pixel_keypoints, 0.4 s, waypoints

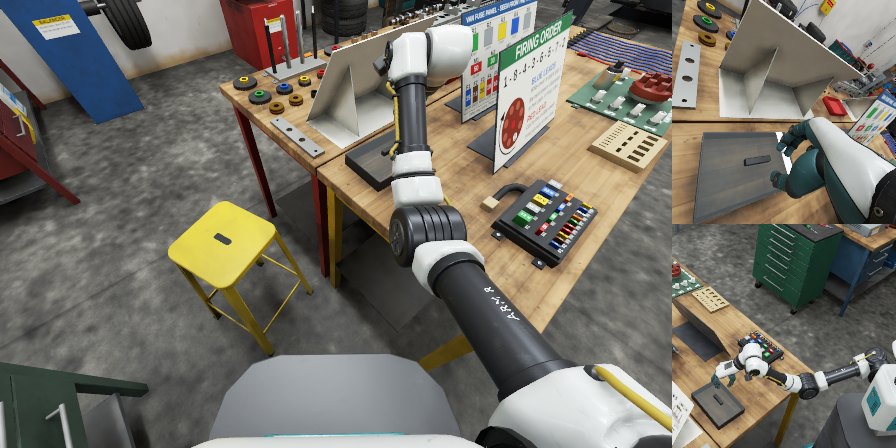R 166 -259 657, -1 58 81, -2 -81 58, 29, tips 15 25 124, 24 69 125, 6 69 125, -10 40 66, -21 39 59. Base. Camera 531, 0 -59 -81

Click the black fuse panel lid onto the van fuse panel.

R576271500566356497563337503t500500500i500500500m500500500r500500500l500500500 B524530479
